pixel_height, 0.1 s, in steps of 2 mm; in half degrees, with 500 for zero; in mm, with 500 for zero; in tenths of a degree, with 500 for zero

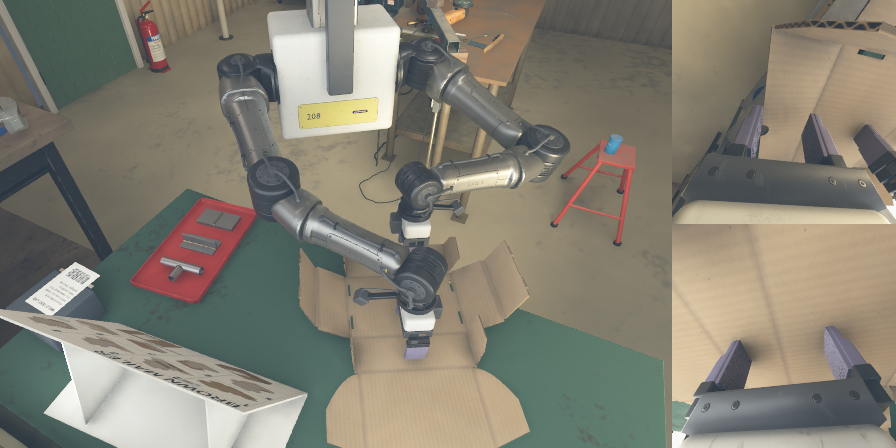R 141 750 468, 0 100 0, -5 0 100, 91. L 160 719 663, 1 100 -4, 6 -4 -100, 50. Base. Camera 1605, -1 70 72, 100 1 0

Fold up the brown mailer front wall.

R408331420500500500501 L406248430491500500500 B500500500
